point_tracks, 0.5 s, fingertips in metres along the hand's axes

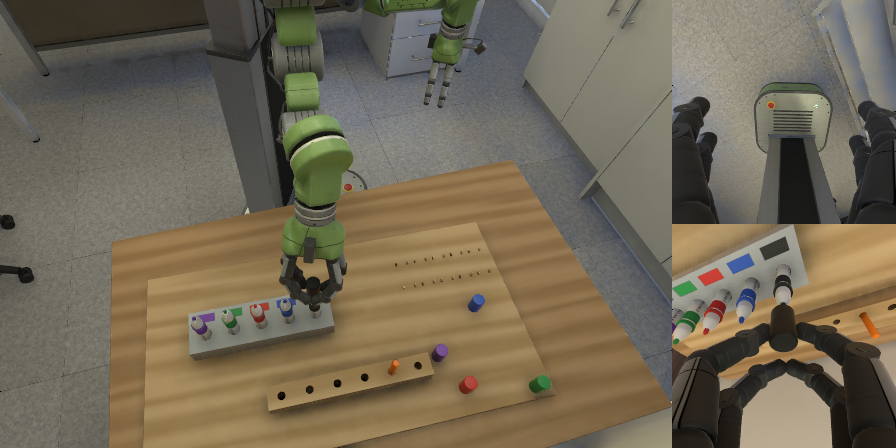R -40 110 701, -6 82 57, 99 12 -6, 18, tips 18 -17 147, 18 17 147, -18 8 143, -18 -5 143. L 276 -380 1154, -2 55 84, -26 81 -53, 126, tips 18 74 147, 18 -74 147, -18 -74 147, -18 74 147. Base. Camera 831, 2 -55 -84
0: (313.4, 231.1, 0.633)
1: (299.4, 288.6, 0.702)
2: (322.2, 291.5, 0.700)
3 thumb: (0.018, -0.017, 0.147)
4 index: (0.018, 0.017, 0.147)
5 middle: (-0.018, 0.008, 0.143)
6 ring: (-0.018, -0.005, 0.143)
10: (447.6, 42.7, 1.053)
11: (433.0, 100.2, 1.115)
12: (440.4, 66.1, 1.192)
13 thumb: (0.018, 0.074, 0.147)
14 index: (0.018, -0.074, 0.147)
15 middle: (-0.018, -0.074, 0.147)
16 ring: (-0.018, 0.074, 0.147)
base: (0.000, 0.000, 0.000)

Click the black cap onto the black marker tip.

0: (312.6, 231.6, 0.635)
1: (303.6, 289.2, 0.704)
2: (317.5, 290.9, 0.703)
3 thumb: (0.018, -0.009, 0.144)
4 index: (0.018, 0.004, 0.142)
5 middle: (-0.018, 0.007, 0.143)
6 ring: (-0.018, -0.004, 0.142)
10: (447.5, 42.7, 1.054)
11: (433.1, 100.1, 1.115)
12: (440.4, 66.1, 1.193)
